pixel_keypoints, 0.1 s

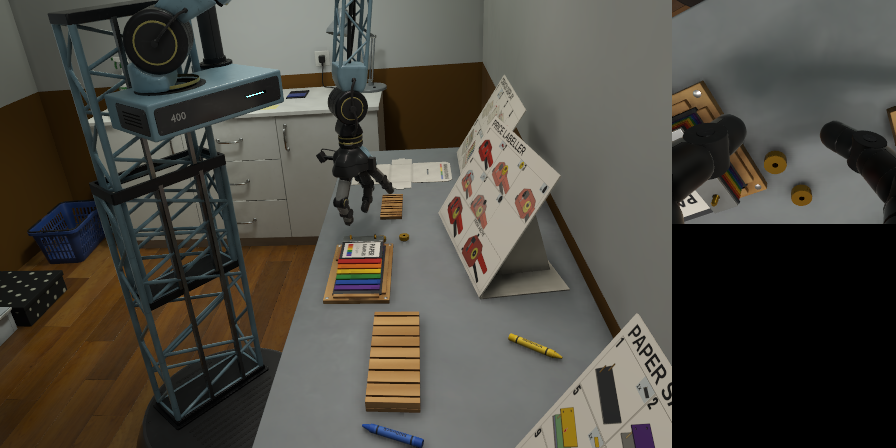R 54 -36 1476, 10 89 44, 55 -42 72, 54, tips 0 -40 176, 30 121 160, 0 37 178, -30 124 157. Camera 704, -9 -89 -44

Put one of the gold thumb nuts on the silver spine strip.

R518409495519482493524467496t500500500i500504496m500500500r500500500
